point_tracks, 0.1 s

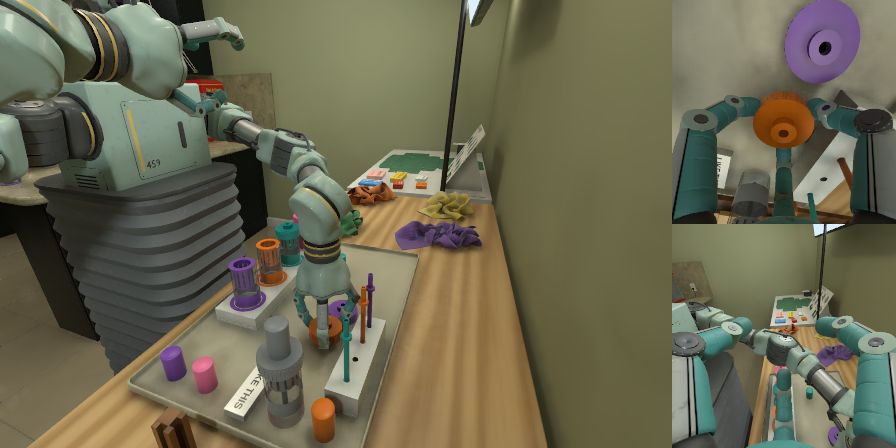R -172 -229 439, 37 -37 85, 79 61 -8, 72, tips 0 -44 146, 38 22 146, -38 22 146. L -19 189 567, 2 92 39, 88 -21 43, 53, tips 0 34 146, 30 -17 146, -30 -17 146. Base. Camera 431, -2 -92 -39
0: (134.6, 51.5, 0.336)
1: (188.4, 41.7, 0.442)
2: (237.7, 79.1, 0.435)
3: (0.000, -0.044, 0.146)
4: (0.038, 0.022, 0.146)
5: (-0.038, 0.022, 0.146)
10: (322.2, 269.8, 0.520)
11: (342.2, 319.7, 0.583)
12: (306.4, 333.7, 0.551)
13: (0.000, 0.034, 0.146)
14: (0.030, -0.017, 0.146)
15: (-0.030, -0.017, 0.146)
base: (0.000, 0.000, 0.000)

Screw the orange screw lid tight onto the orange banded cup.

0: (134.7, 51.4, 0.336)
1: (188.6, 41.7, 0.442)
2: (237.6, 79.0, 0.435)
10: (318.8, 241.2, 0.506)
11: (336.0, 297.1, 0.565)
12: (307.1, 307.9, 0.538)
13: (0.000, 0.012, 0.137)
14: (0.002, -0.002, 0.132)
15: (-0.002, 0.000, 0.132)
